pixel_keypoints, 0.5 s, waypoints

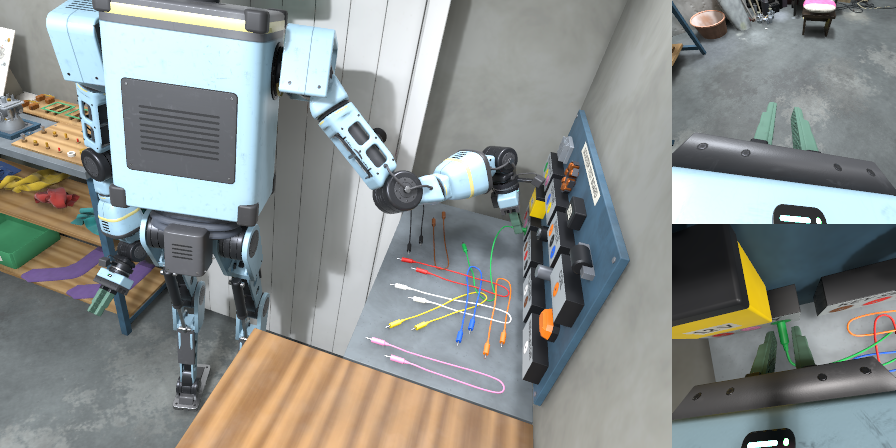R 505 6 1296, 39 84 38, -32 52 -79, 22. L -721 259 1402, -39 86 -33, -86 -21 47, 22. Base. Camera 1598, 11 -81 -58

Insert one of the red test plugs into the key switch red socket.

R663431468672478480675491478 L283574500 B500500500
